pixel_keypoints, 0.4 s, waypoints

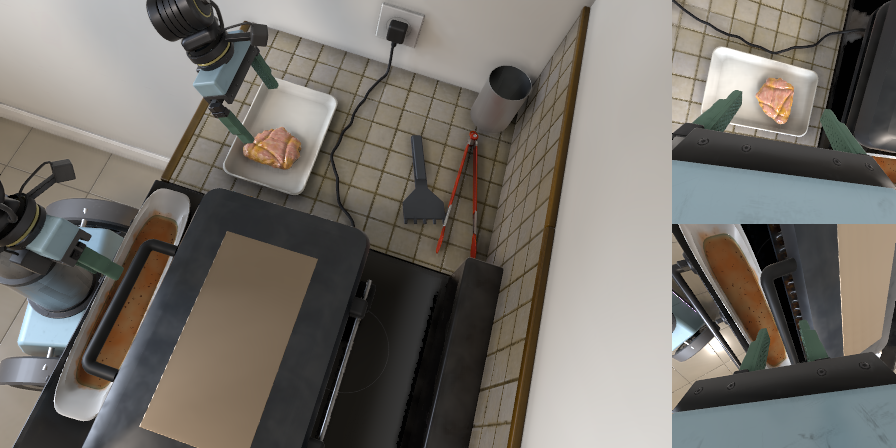R -337 63 750, 43 47 77, 83 13 -54, 42. L -133 -197 891, 41 50 76, -29 86 -41, 110. Camera 883, 8 -39 -92

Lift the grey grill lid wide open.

R193493505253552501279558502 L385256523412375521439290518
